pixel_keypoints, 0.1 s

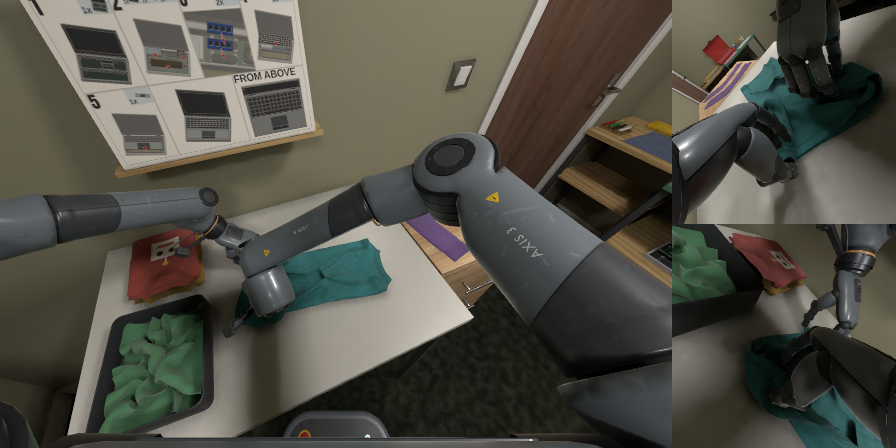R -183 208 635, 4 71 71, -60 -55 58, 36, tips 17 21 124, 26 73 125, 6 74 125, -15 73 121. L -246 111 723, -1 66 75, -100 -1 0, 34, tips 17 -22 124, 26 -72 125, 6 -72 125, -15 -72 121. Base. Head 0 49. Camera 639, 0 -66 -75

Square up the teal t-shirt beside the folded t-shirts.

R414582500431631504424611497t500501500i500498500m500498500r500499500 L403518500406556500422556500t500498500i500501500m500502500r500502500 B500500500
